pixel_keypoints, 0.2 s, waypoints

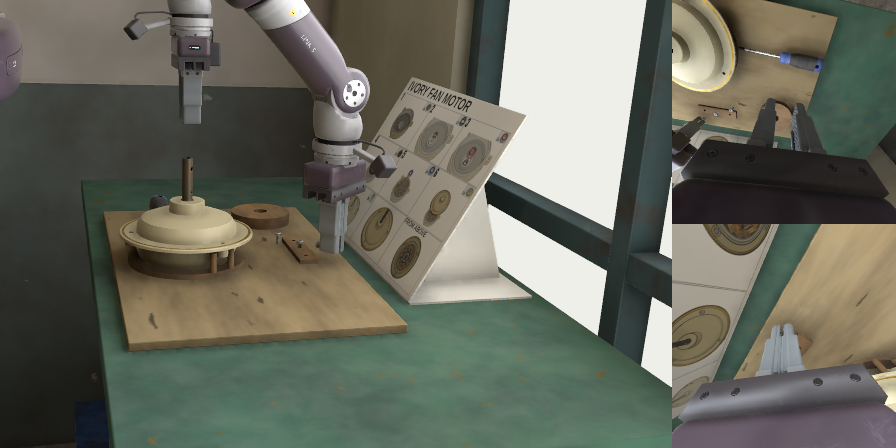R -6 28 1293, -5 96 28, -53 21 -82, 3. L -232 -174 1417, -4 97 23, -29 -23 93, 24. Base. Camera 1238, 6 -96 -27

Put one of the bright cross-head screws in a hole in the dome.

R491375483490495485483498488 L358215481359332473363332472
